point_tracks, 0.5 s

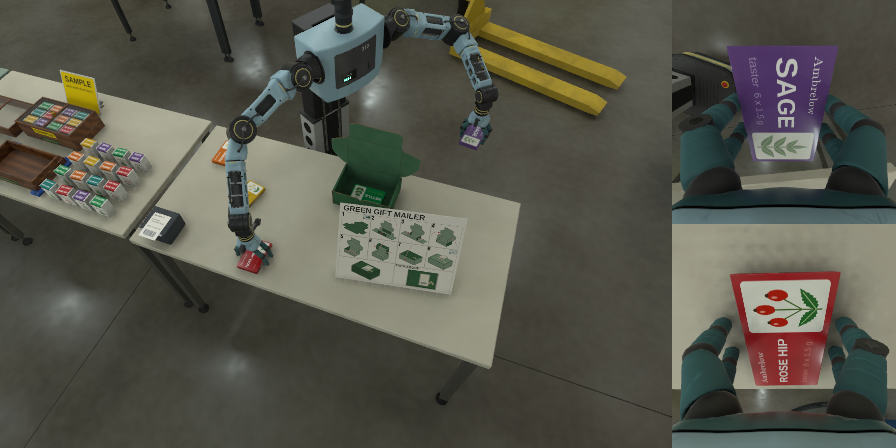R -314 116 1597, 5 55 83, 93 27 -23, 108, tips 19 -62 131, 19 62 131, -19 62 132, -19 -63 132. L 607 -389 1829, 4 56 83, 85 41 -32, 77, tips 18 46 131, 19 -48 131, -19 -48 132, -19 46 131. Base. Camera 2190, -4 -56 -83
0: (246.4, 236.7, 1.497)
1: (238.7, 248.4, 1.612)
2: (268.2, 258.0, 1.582)
3: (0.019, -0.062, 0.131)
4: (0.019, 0.062, 0.131)
5: (-0.019, 0.062, 0.132)
6: (-0.019, -0.063, 0.132)
10: (479.5, 113.5, 1.730)
11: (483.5, 138.5, 1.814)
12: (462.3, 130.9, 1.845)
13: (0.018, 0.046, 0.131)
14: (0.019, -0.048, 0.131)
15: (-0.019, -0.048, 0.132)
16: (-0.019, 0.046, 0.131)
base: (0.000, 0.000, 0.000)

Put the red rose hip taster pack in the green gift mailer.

0: (246.5, 236.8, 1.498)
1: (242.1, 249.6, 1.609)
2: (264.9, 257.0, 1.587)
3: (0.019, -0.046, 0.131)
4: (0.019, 0.047, 0.131)
5: (-0.019, 0.047, 0.131)
6: (-0.019, -0.049, 0.131)
10: (479.6, 113.6, 1.730)
11: (481.9, 137.9, 1.816)
12: (463.9, 131.5, 1.842)
13: (0.018, 0.031, 0.131)
14: (0.020, -0.026, 0.130)
15: (-0.018, -0.027, 0.131)
16: (-0.018, 0.026, 0.130)
